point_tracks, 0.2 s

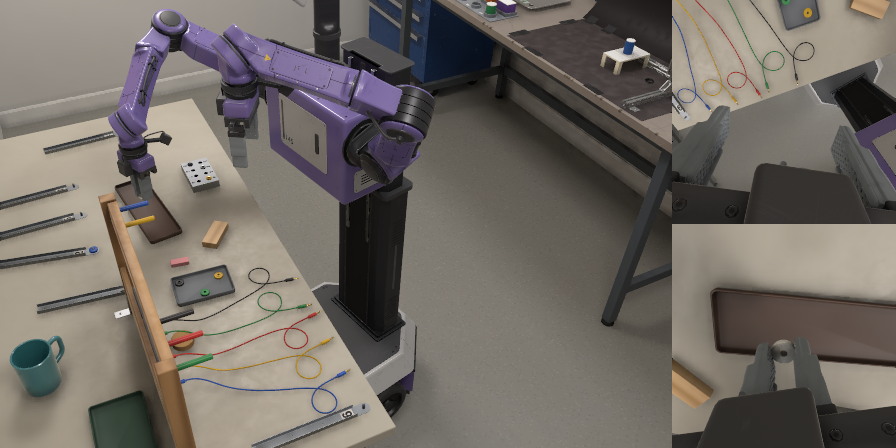R -503 -82 1776, 0 78 63, -75 -41 52, 21. L -182 -156 1370, 0 77 64, 11 -63 77, 94. Base. Camera 1169, 0 -77 -64
0: (133.9, 152.9, 1.701)
1: (147.4, 194.7, 1.766)
2: (137.9, 188.7, 1.787)
10: (239.6, 92.7, 1.294)
11: (250.9, 130.9, 1.414)
12: (238.7, 161.8, 1.327)
base: (0.000, 0.000, 0.000)

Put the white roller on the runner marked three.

0: (115.9, 142.8, 1.739)
1: (128.0, 183.4, 1.806)
2: (122.1, 178.5, 1.823)
10: (239.6, 92.6, 1.294)
11: (250.9, 130.8, 1.414)
12: (238.8, 161.7, 1.326)
